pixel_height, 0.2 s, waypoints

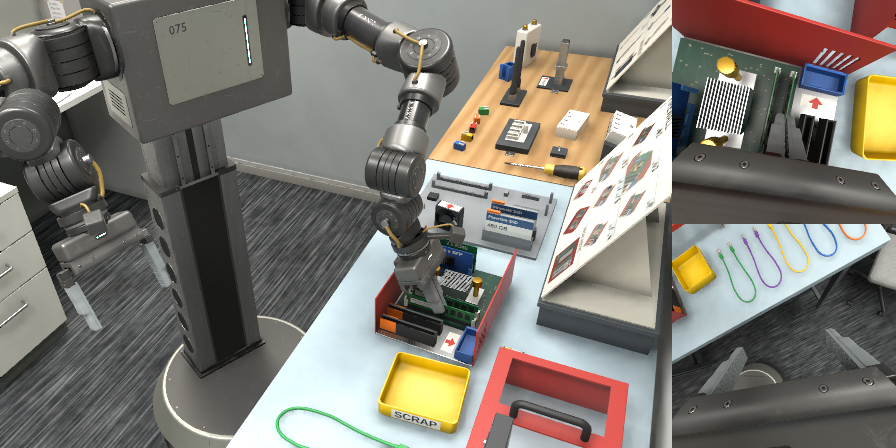R -326 622 693, 35 88 -31, -66 0 -75, 110. L 165 813 871, 38 90 -21, -47 -1 -88, 2. Base. Camera 857, -2 58 81, 100 3 0

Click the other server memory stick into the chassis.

R131301233500500500500 L439310030501500501498 B500500500
